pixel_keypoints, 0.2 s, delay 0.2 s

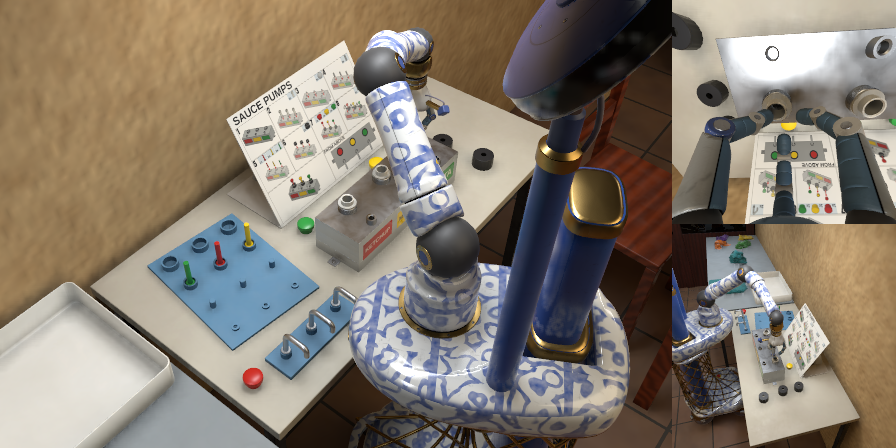R 181 -222 1865, 1 69 72, -95 23 -20, 30, tips 0 -23 147, 21 12 146, -19 11 146. Base. Camera 2153, -1 -69 -72

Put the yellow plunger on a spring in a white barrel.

R540320478550376480528384478t500496500i503502500m495503500 B500500500
